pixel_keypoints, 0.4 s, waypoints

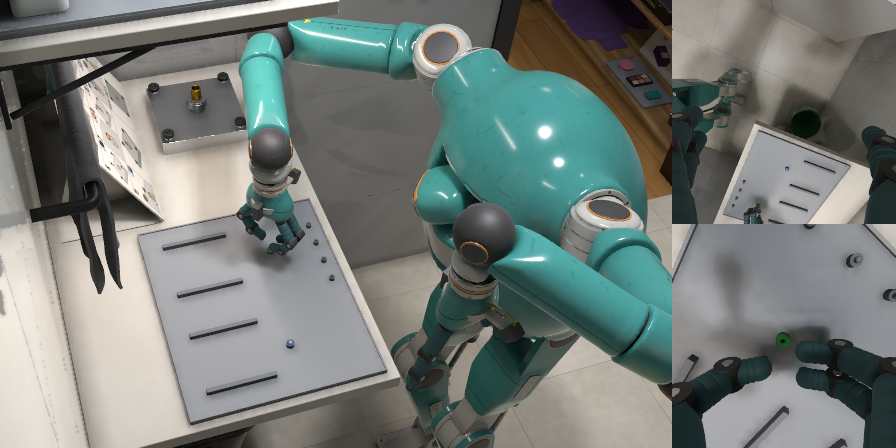R -123 33 1740, -6 67 74, 85 42 -31, 17, tips 0 -18 130, 12 16 130, -12 16 131. L 158 169 1259, -5 67 74, -76 45 -47, 126, tips 0 75 145, 12 -74 147, -12 -74 147. Base. Camera 1350, 6 -68 -74

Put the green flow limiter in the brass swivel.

R433475513425536512439547513t500500500i500500500m500500500 L631605500
